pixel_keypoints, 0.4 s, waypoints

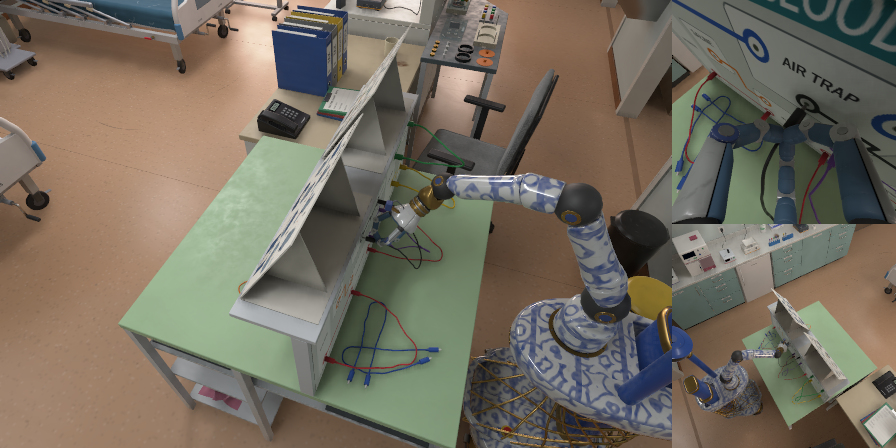R 120 52 1231, -70 62 35, 7 -44 90, 0, tips 0 -7 133, 6 3 130, -6 7 134. Base. Camera 1185, 0 -66 -75

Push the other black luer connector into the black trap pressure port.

R568486501537526501537521501t500512491i490495492m513488487 B500500500
